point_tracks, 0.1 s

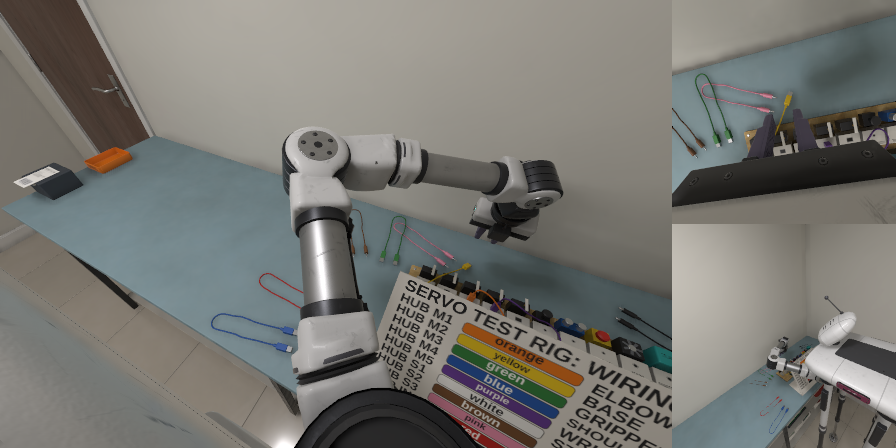R 364 29 633, 17 42 89, 89 32 -32, 26. Base. Camera 643, 0 -71 -71
0: (506.6, 212.4, 0.526)
1: (475.8, 231.8, 0.640)
2: (496.2, 238.3, 0.626)
base: (0.000, 0.000, 0.000)

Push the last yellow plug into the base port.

0: (505.7, 212.9, 0.528)
1: (475.4, 232.2, 0.642)
2: (495.7, 238.8, 0.627)
